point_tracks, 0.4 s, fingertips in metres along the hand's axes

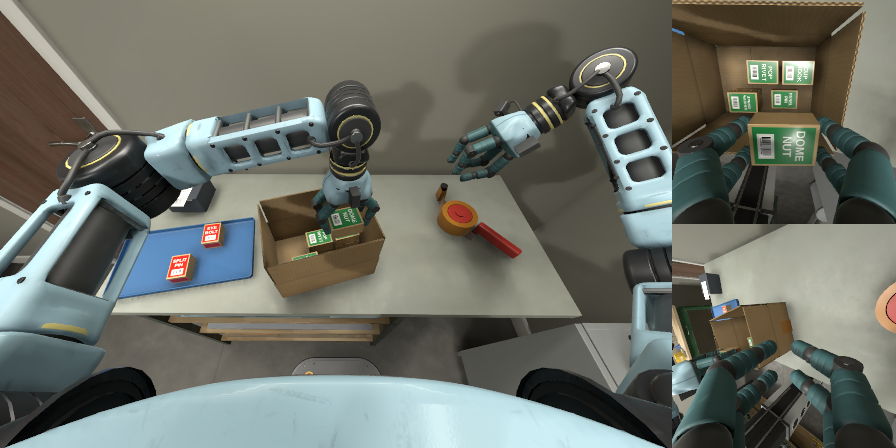R 272 -124 492, -62 45 65, 79 36 50, 14, tips 19 -15 131, 19 15 131, -19 15 131, -19 -15 131. L 18 -13 474, -1 57 82, 96 -22 16, 65, tips 19 40 131, 19 -41 131, -19 -41 131, -19 40 131. Base. Head 0 55. Camera 617, 0 -57 -82
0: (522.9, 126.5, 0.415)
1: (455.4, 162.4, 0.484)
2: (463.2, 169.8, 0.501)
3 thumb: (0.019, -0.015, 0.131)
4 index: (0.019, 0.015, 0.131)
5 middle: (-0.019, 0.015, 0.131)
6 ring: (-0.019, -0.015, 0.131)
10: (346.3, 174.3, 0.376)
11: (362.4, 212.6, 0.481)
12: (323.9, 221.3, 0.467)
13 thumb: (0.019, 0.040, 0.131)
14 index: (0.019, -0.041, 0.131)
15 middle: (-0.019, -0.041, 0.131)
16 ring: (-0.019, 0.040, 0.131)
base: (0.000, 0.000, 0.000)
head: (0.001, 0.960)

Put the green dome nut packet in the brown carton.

0: (523.5, 126.6, 0.415)
1: (455.8, 162.5, 0.484)
2: (463.7, 170.0, 0.501)
10: (344.6, 188.5, 0.408)
11: (358.1, 222.0, 0.512)
12: (328.1, 229.2, 0.502)
13 thumb: (0.019, 0.034, 0.130)
14 index: (0.019, -0.028, 0.130)
15 middle: (-0.019, -0.028, 0.130)
16 ring: (-0.019, 0.029, 0.130)
